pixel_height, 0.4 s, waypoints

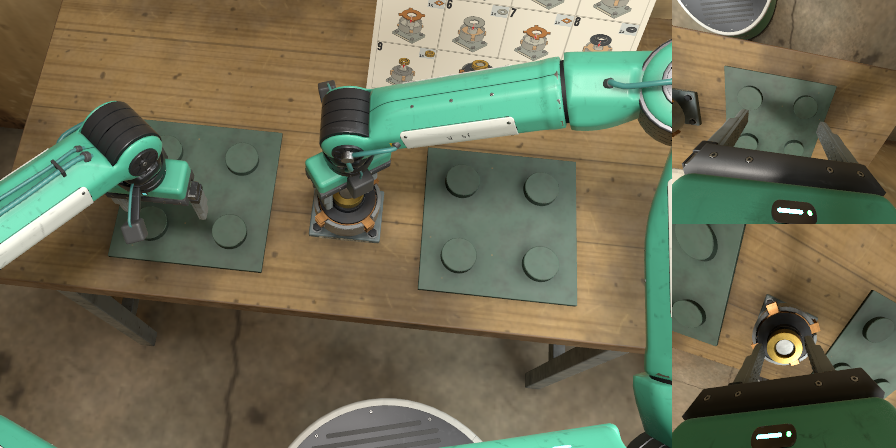R 15 951 398, 0 100 0, 88 0 47, 59. L -252 927 364, 0 100 -1, -99 0 12, 102. Camera 1049, 0 94 34, 100 0 0

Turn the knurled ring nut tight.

R347189099500401500500 L163206122
